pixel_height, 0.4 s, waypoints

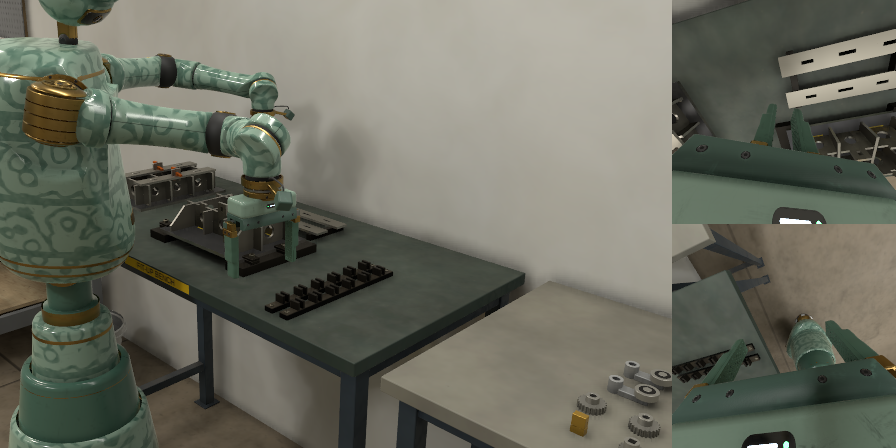R -111 462 1155, 0 100 0, -74 0 -67, 110. L -192 499 1996, 0 100 1, 37 1 -93, 22. Base. Camera 650, 1 32 95, 100 -3 0

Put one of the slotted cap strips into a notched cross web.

R262261188 L267165149500527500511 B500500500
